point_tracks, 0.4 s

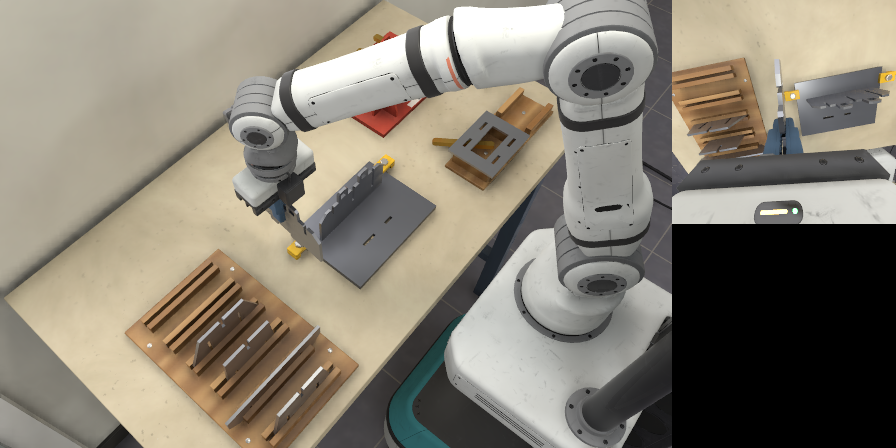R -82 -20 916, 3 51 86, 72 -61 33, 5. Camera 928, 0 -53 -85
0: (271.8, 163.3, 0.813)
1: (275.5, 214.6, 0.912)
2: (287.7, 204.8, 0.921)

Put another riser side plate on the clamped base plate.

0: (294.7, 149.6, 0.810)
1: (297.2, 200.6, 0.912)
2: (309.1, 195.5, 0.915)
